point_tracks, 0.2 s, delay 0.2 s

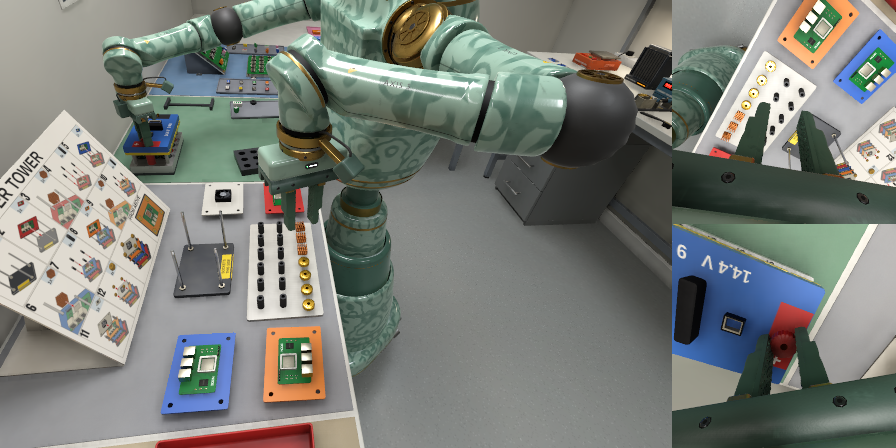R -510 -226 992, -8 75 66, 69 52 -50, 22. L -52 -10 560, -9 75 66, -87 27 -42, 28. Base. Camera 1488, 9 -75 -65
0: (132.1, 94.7, 0.913)
1: (141.2, 135.2, 1.003)
2: (148.0, 141.7, 0.981)
10: (302.9, 146.4, 0.481)
11: (285.8, 220.7, 0.550)
12: (314.5, 212.5, 0.570)
base: (0.000, 0.000, 0.000)

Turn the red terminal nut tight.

0: (131.9, 94.4, 0.912)
1: (139.9, 134.2, 1.005)
2: (148.9, 142.4, 0.978)
